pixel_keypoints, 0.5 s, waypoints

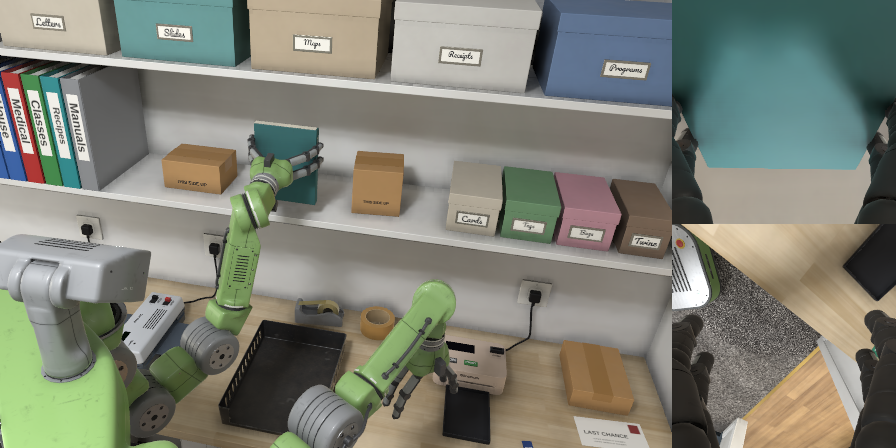R 180 362 1216, -3 86 52, 88 -23 42, 126, tips 18 -74 147, 18 74 147, -18 74 147, -18 -74 147. L -117 -176 1342, 22 -60 77, -98 -14 17, 126, tips 19 81 142, 18 -82 141, -18 -81 142, -18 81 142. Camera 1151, 3 -87 -49

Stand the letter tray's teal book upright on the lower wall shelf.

R589690500555770500611735500 L444421559430378554486388555t499472508i500539510m500536509r500462509
